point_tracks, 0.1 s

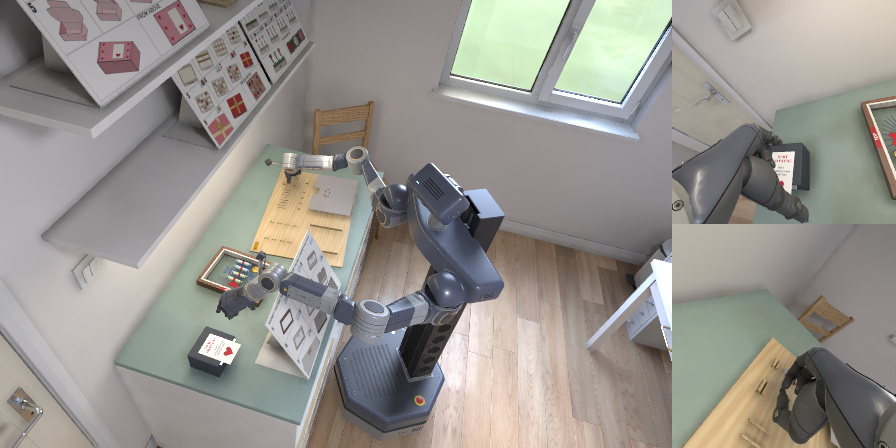R -224 -212 2145, -9 67 73, 7 -73 68, 1, tips 17 34 107, 19 56 108, 7 44 66, -10 41 59, -21 41 53. L -320 270 1418, -13 60 79, 98 -5 20, 64, tips 15 7 125, 15 -101 125, 6 -44 74, -9 -40 66, -21 -40 60. Base. Camera 1422, 9 -70 -70
0: (289.1, 159.7, 2.057)
1: (288.4, 180.4, 2.138)
2: (288.9, 177.6, 2.152)
3: (0.017, 0.034, 0.107)
4: (0.019, 0.056, 0.108)
5: (0.007, 0.044, 0.066)
6: (-0.010, 0.041, 0.059)
7: (-0.021, 0.041, 0.053)
10: (232.7, 289.7, 1.324)
11: (247.9, 306.7, 1.427)
12: (220.9, 308.9, 1.410)
13: (0.015, 0.007, 0.125)
14: (0.015, -0.101, 0.125)
15: (0.006, -0.044, 0.074)
16: (-0.009, -0.040, 0.066)
17: (-0.021, -0.040, 0.060)
base: (0.000, 0.000, 0.000)

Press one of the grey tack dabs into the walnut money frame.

0: (285.4, 161.8, 2.031)
1: (285.0, 182.8, 2.112)
2: (285.1, 179.8, 2.125)
3: (0.018, 0.036, 0.105)
4: (0.019, 0.053, 0.107)
5: (0.007, 0.044, 0.068)
6: (-0.010, 0.042, 0.060)
7: (-0.021, 0.041, 0.054)
10: (232.7, 289.6, 1.324)
11: (247.8, 306.7, 1.427)
12: (221.0, 308.9, 1.410)
13: (0.016, 0.007, 0.124)
15: (0.006, -0.044, 0.075)
